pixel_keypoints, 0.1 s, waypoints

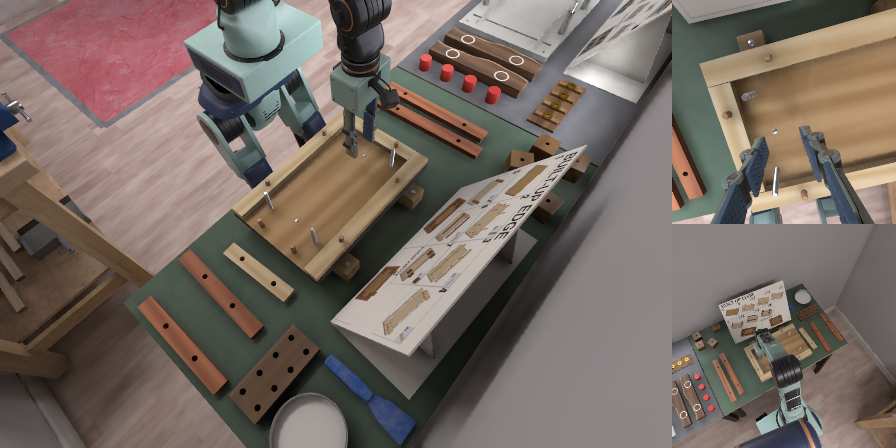R 51 -176 767, 6 49 87, -65 68 -34, 44. Base. Camera 706, -5 -49 -87

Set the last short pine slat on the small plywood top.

R504329469517381473497410473 B500500500
